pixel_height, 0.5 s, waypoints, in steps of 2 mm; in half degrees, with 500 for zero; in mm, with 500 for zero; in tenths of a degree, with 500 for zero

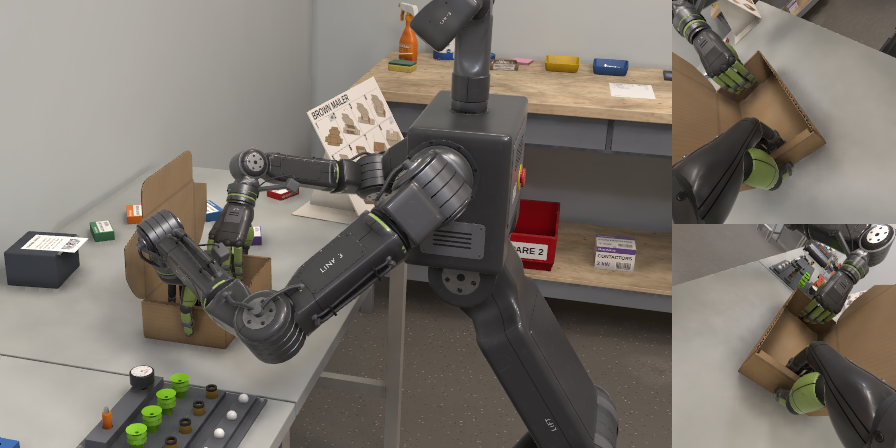R -186 817 1812, -1 100 0, -27 0 -96, 4, tips 15 37 124, 20 55 126, 4 56 125, -12 56 121, -27 76 109. L -250 821 1575, -4 99 -16, -26 -17 -95, 5, tips 16 -40 123, 21 -59 125, 4 -59 124, -12 -60 121, -28 -58 109. Base. Camera 1704, 0 36 93, 100 -1 0

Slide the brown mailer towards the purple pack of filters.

R238273443500500500505t500496500i500504500m500504500r500504500l500503500 L191328441500500500505t500504500i500496500m500496500r500496500l500496500 B500500500
